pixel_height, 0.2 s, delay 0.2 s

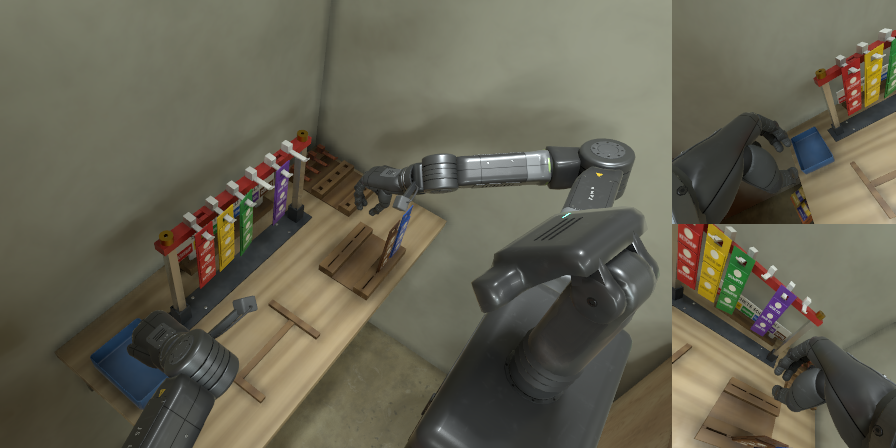R 172 862 826, -11 99 8, -79 -13 60, 13, tips 15 33 124, 24 61 126, 6 60 125, -10 40 66, -21 39 59. L -176 804 421, -1 98 22, 81 14 -57, 31, tips 15 -23 125, 24 -70 125, 6 -70 125, -10 -40 66, -22 -39 59. Base. Camera 1127, 8 74 66, 99 -11 0

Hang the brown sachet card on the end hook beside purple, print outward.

R398212231498499498499t500500500i500500500m500500500l500500500 L173345323500500500500t500500500i500500500m500500500r500499500l500500500 B500500500
